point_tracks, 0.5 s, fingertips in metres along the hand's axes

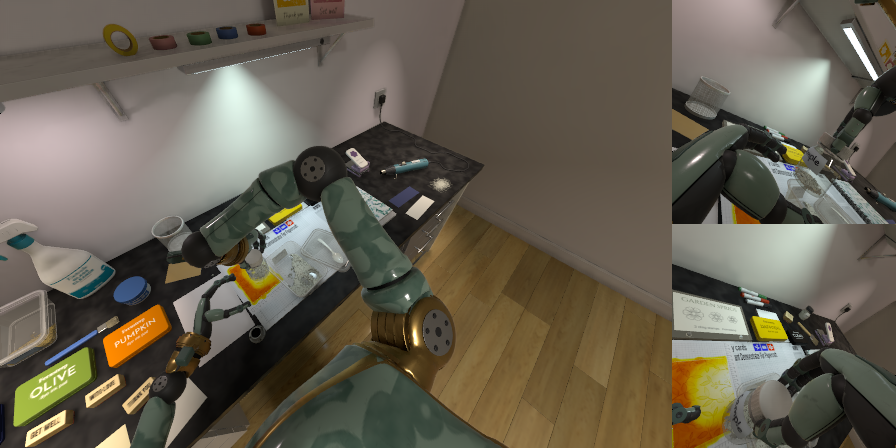R -199 78 538, -3 65 76, 22 -74 64, 37, tips 15 12 104, 18 63 105, 3 61 105. L -236 161 539, 76 -40 51, 64 62 -46, 72, tips 13 3 104, 18 -82 105, 3 -82 105. Camera 1387, 0 -65 -76
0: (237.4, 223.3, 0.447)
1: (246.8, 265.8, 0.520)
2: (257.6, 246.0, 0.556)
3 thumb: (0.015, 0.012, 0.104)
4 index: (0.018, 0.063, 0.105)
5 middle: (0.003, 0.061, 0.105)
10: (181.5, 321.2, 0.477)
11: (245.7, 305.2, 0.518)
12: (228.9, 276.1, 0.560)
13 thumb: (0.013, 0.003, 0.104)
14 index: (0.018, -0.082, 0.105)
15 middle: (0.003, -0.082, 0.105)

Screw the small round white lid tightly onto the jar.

0: (247.8, 190.8, 0.529)
1: (258.9, 229.5, 0.607)
2: (260.7, 217.9, 0.634)
3 thumb: (0.014, 0.030, 0.101)
4 index: (0.017, 0.051, 0.103)
5 middle: (0.003, 0.056, 0.104)
10: (178.2, 322.4, 0.475)
11: (243.0, 306.3, 0.515)
12: (226.2, 276.8, 0.557)
